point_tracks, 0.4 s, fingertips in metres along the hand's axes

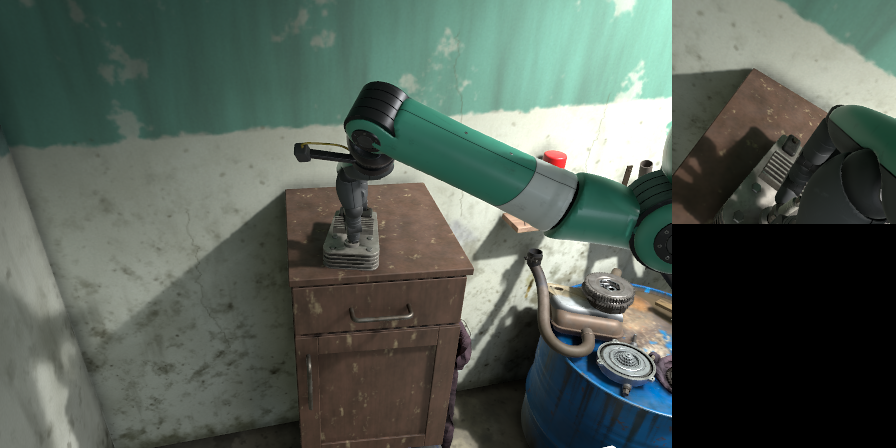R 28 6 861, 0 87 50, -3 -50 87, 1, tips 20 42 153, 24 74 155, 9 55 79. Camera 1297, 0 -86 -50
0: (352.8, 161.6, 0.800)
1: (351.6, 229.8, 0.851)
2: (350.9, 223.5, 0.870)
3 thumb: (0.020, 0.042, 0.153)
4 index: (0.024, 0.074, 0.155)
5 middle: (0.009, 0.055, 0.079)

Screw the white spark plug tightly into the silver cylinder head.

0: (352.0, 161.0, 0.799)
1: (351.4, 229.6, 0.849)
2: (351.3, 222.2, 0.871)
3 thumb: (0.018, 0.039, 0.152)
4 index: (0.024, 0.076, 0.154)
5 middle: (0.009, 0.054, 0.080)
